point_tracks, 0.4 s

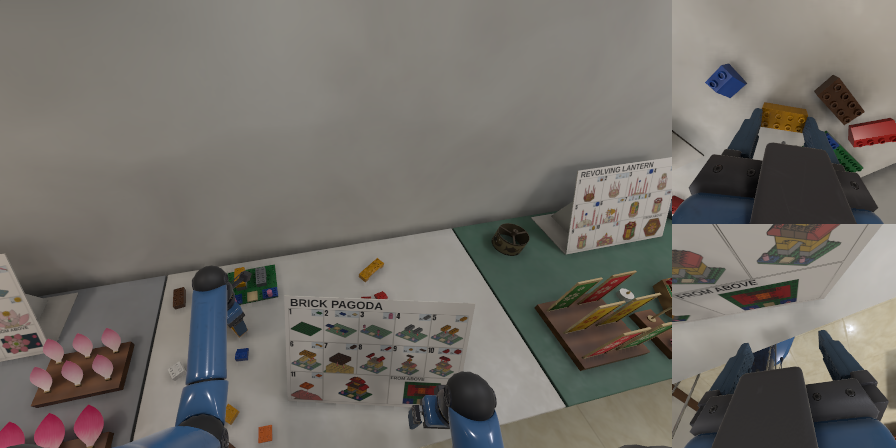R 221 438 649, 0 68 73, 100 2 -2, 94. L -295 287 854, 0 68 73, -74 -49 46, 60. Base. Camera 852, 0 -68 -73
0: (450.4, 409.0, 0.561)
1: (408.9, 419.7, 0.650)
2: (460.8, 421.5, 0.648)
10: (222.0, 301.7, 0.766)
11: (225.8, 312.9, 0.873)
12: (241.9, 330.7, 0.836)
base: (0.000, 0.000, 0.000)

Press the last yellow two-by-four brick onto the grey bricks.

0: (450.3, 408.9, 0.561)
1: (408.9, 419.7, 0.651)
2: (460.7, 421.5, 0.648)
10: (222.1, 301.9, 0.767)
11: (229.8, 317.4, 0.864)
12: (237.9, 326.3, 0.846)
